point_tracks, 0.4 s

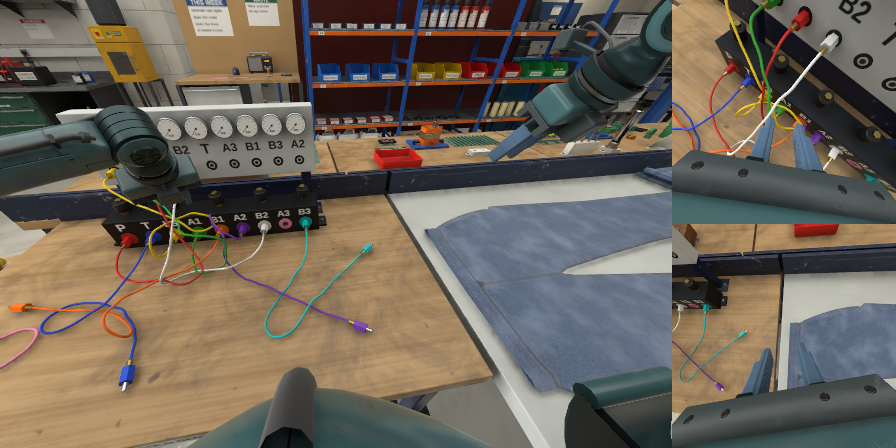R 305 -130 403, -20 35 92, 92 -26 30, 32. L -345 -50 488, -34 32 88, 80 -39 45, 26. Base. Camera 455, 0 -77 -63
0: (586.5, 92.0, 0.293)
1: (494.3, 153.3, 0.395)
2: (514.4, 148.7, 0.411)
10: (156.4, 170.8, 0.382)
11: (188.0, 196.4, 0.498)
12: (164.2, 203.7, 0.477)
base: (0.000, 0.000, 0.000)

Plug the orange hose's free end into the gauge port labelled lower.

0: (586.6, 92.0, 0.293)
1: (494.3, 153.3, 0.395)
2: (514.5, 148.6, 0.411)
10: (93.8, 192.7, 0.372)
11: (128.9, 216.1, 0.481)
12: (102.4, 227.6, 0.453)
